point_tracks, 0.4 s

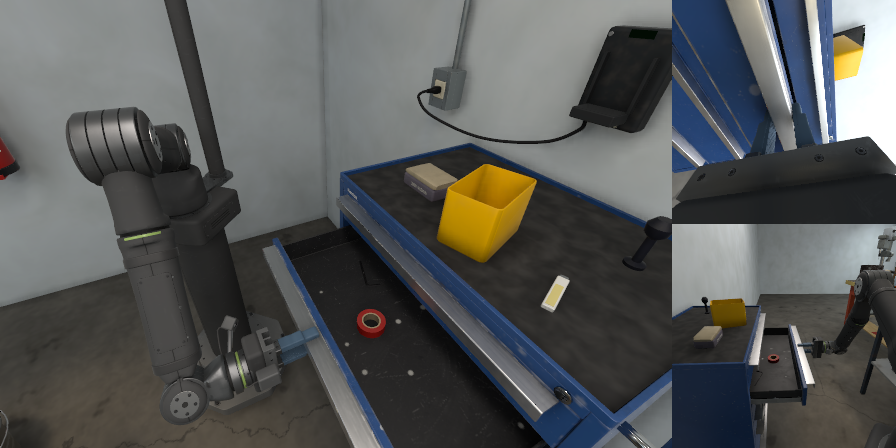R -45 218 607, 90 -27 36, -1 -81 -58, 24. Camera 594, -1 -81 -58
0: (248.0, 365.3, 0.564)
1: (311.7, 345.3, 0.620)
2: (310.4, 331.2, 0.594)

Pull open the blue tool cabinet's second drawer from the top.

0: (189.6, 390.4, 0.530)
1: (261.7, 363.6, 0.578)
2: (260.1, 357.2, 0.566)
